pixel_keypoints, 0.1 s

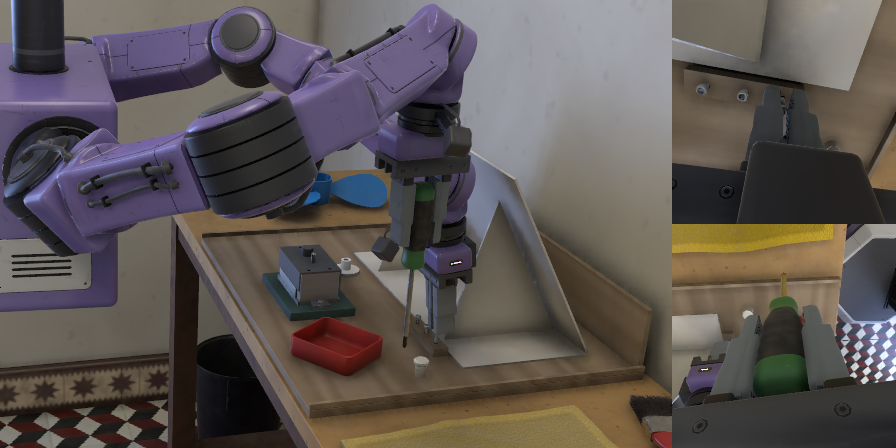R 90 8 1217, -7 94 35, -89 10 -45, 30. L 144 133 1467, 5 92 38, 34 34 -88, 8. Base. Camera 1486, 7 -94 -34

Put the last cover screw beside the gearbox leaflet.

R588357500585508495570511506 L601532502607657503599646500 B500500500
